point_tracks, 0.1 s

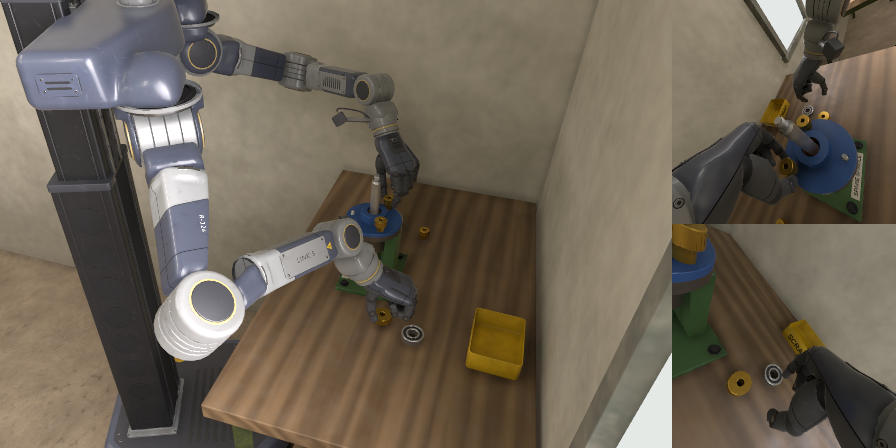R 109 180 1042, -2 82 58, 99 -5 11, 32, tips 15 14 124, 15 79 125, 6 43 74, -10 40 66, -21 39 59. L 119 -59 1171, -3 81 58, -49 -52 70, 14, tips 15 -27 124, 15 -67 125, 6 -44 75, -10 -40 66, -22 -39 60. Base. Camera 821, 2 -81 -58
0: (395.4, 267.6, 0.972)
1: (377.2, 315.3, 1.039)
2: (403.0, 313.5, 1.044)
3: (0.015, 0.014, 0.124)
4: (0.015, 0.079, 0.125)
5: (0.006, 0.043, 0.074)
6: (-0.010, 0.040, 0.066)
7: (-0.021, 0.039, 0.059)
10: (393.4, 147.8, 1.101)
11: (384.4, 192.6, 1.183)
12: (392.8, 199.9, 1.160)
13: (0.015, -0.027, 0.124)
14: (0.015, -0.067, 0.125)
15: (0.006, -0.044, 0.075)
16: (-0.010, -0.040, 0.066)
17: (-0.022, -0.039, 0.060)
base: (0.000, 0.000, 0.000)

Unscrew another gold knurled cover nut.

0: (395.2, 267.6, 0.972)
1: (377.0, 315.4, 1.039)
2: (402.9, 313.5, 1.044)
10: (393.0, 147.6, 1.101)
11: (386.4, 191.9, 1.185)
12: (390.0, 200.2, 1.158)
13: (0.015, -0.026, 0.124)
16: (-0.010, -0.040, 0.065)
17: (-0.021, -0.039, 0.059)
